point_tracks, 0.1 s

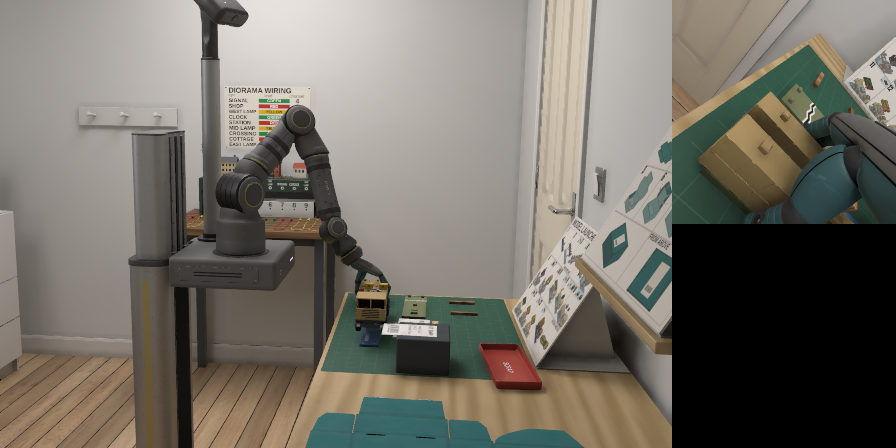R 97 202 2091, -1 99 17, 99 3 -10, 56, tips 13 5 105, 18 73 105, 4 73 105. Base. Camera 566, 1 -99 -17
0: (370.7, 253.5, 2.071)
1: (356.4, 295.3, 2.095)
2: (383.6, 296.3, 2.087)
3: (0.013, 0.005, 0.105)
4: (0.018, 0.073, 0.105)
5: (0.004, 0.073, 0.105)
base: (0.000, 0.000, 0.000)

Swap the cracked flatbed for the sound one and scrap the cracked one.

0: (370.8, 250.8, 2.069)
1: (359.3, 292.8, 2.092)
2: (381.1, 293.5, 2.086)
3: (0.014, 0.016, 0.105)
4: (0.017, 0.066, 0.105)
5: (0.004, 0.068, 0.105)
